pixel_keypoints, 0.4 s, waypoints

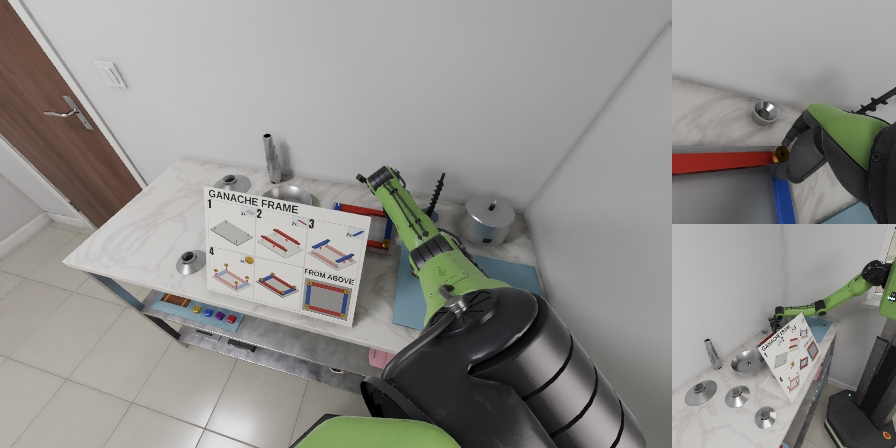R 192 -46 914, 0 67 74, 73 -51 46, 17, tips 17 26 124, 15 71 125, 7 45 70, -10 42 62. Base. Head -38 48. Camera 690, 0 -67 -74

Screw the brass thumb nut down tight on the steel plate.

R560439500552482503556476497t482509500i516491500m500500500r500500499 B500500500
